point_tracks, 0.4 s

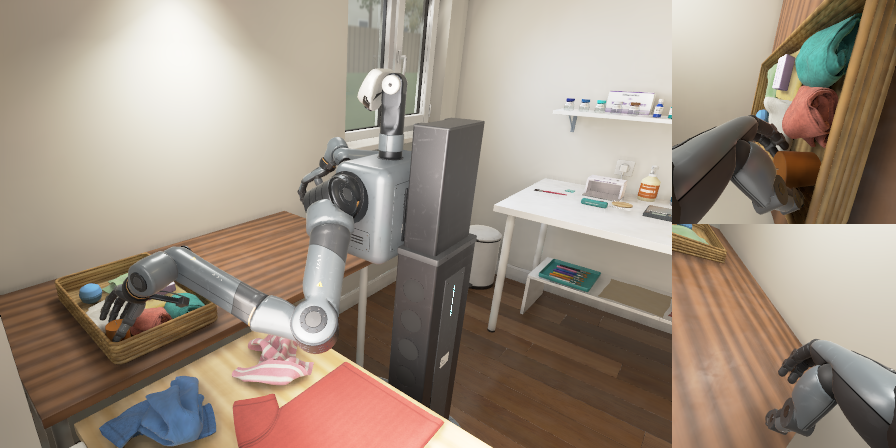R -88 -91 1605, 5 94 34, -96 -5 28, 50, tips 17 14 124, 27 80 125, 6 80 125, -16 80 121. L -507 241 973, -50 86 9, 44 34 -83, 59, tips 16 -9 124, 27 -85 125, 6 -84 124, -16 -83 121. Base. Camera 1378, 2 -93 -36
0: (309.9, 168.5, 1.564)
1: (320.6, 199.6, 1.595)
2: (303.5, 199.0, 1.614)
3: (0.017, 0.014, 0.124)
4: (0.027, 0.080, 0.125)
5: (0.006, 0.080, 0.125)
6: (-0.016, 0.080, 0.121)
10: (140.7, 282.7, 0.962)
11: (117.1, 336.2, 0.940)
12: (117.1, 317.6, 1.006)
13: (0.016, -0.009, 0.124)
14: (0.027, -0.085, 0.125)
15: (0.006, -0.084, 0.124)
16: (-0.016, -0.083, 0.121)
base: (0.000, 0.000, 0.000)

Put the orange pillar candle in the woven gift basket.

0: (309.9, 168.5, 1.564)
1: (320.7, 199.7, 1.595)
2: (303.4, 199.0, 1.614)
3: (0.017, 0.013, 0.124)
4: (0.026, 0.079, 0.125)
5: (0.006, 0.079, 0.125)
6: (-0.015, 0.079, 0.121)
10: (139.9, 278.6, 0.958)
11: (116.3, 332.3, 0.935)
12: (116.2, 313.6, 1.003)
13: (0.016, -0.008, 0.124)
14: (0.027, -0.085, 0.124)
15: (0.006, -0.085, 0.124)
16: (-0.016, -0.086, 0.121)
